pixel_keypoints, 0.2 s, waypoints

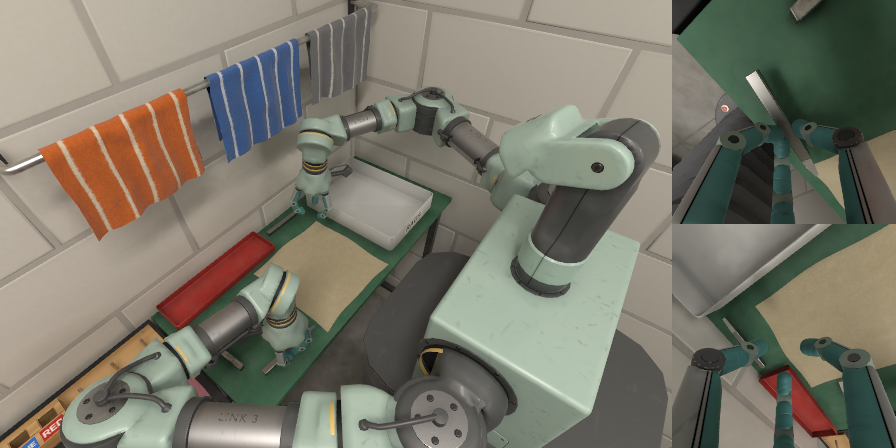R -64 -44 986, -8 63 77, -18 75 -63, 42, tips 0 -29 147, 25 14 147, -25 14 147. L -100 279 796, 3 70 72, -73 -48 49, 6, tips 0 18 146, 6 -5 143, -4 -5 144. Base. Camera 1625, -3 -70 -72

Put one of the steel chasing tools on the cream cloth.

R477427500478465497473485503i500500500m500500500 L448639505450674507460687503t500480489i481512485m521514482 B500500500
